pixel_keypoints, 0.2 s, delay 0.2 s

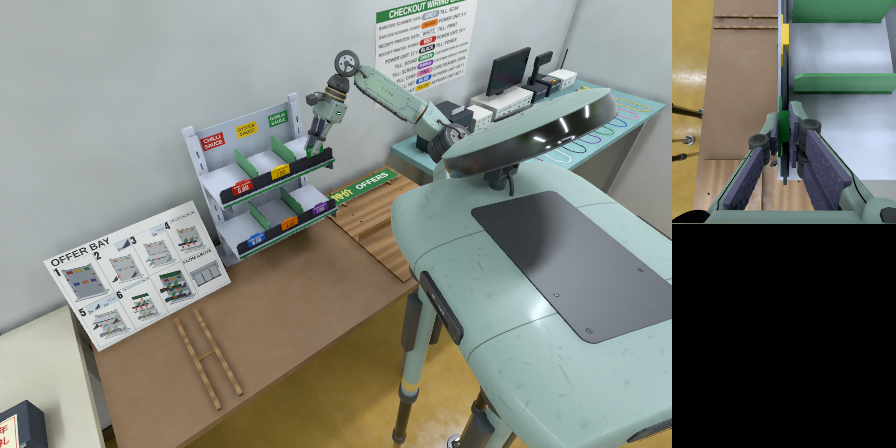R -65 -227 1118, -39 85 35, -58 -53 62, 10. Base. Camera 983, -5 -75 -66

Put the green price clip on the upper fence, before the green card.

R493331507479390510476386504 B500500500
